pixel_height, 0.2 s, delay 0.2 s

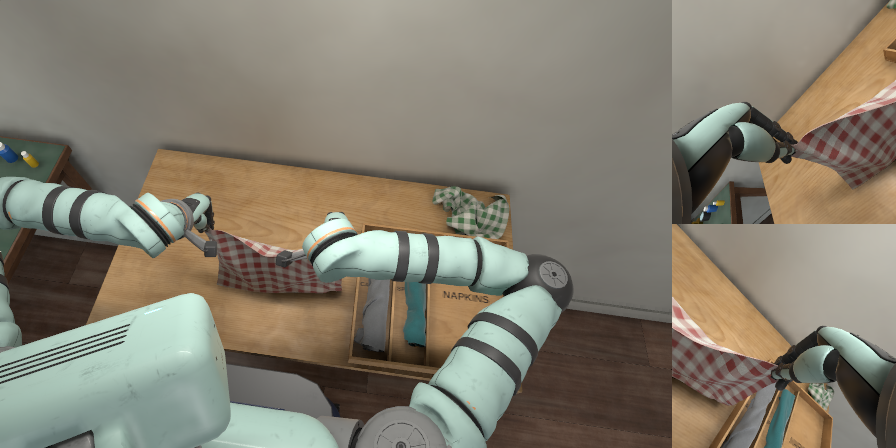R 19 724 338, 0 100 -3, 14 3 99, 0, tips 14 41 104, 18 46 107, 4 31 100. L -218 725 371, -1 100 -3, -14 -3 -99, 0, tips 13 -42 103, 19 -44 106, 3 -35 103. Base. Camera 985, 3 88 47, 100 -3 0

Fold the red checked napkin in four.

R333241240495500501500t503529483i496475487m500498499 L210224239495500501500t504475485i496522489m501506497
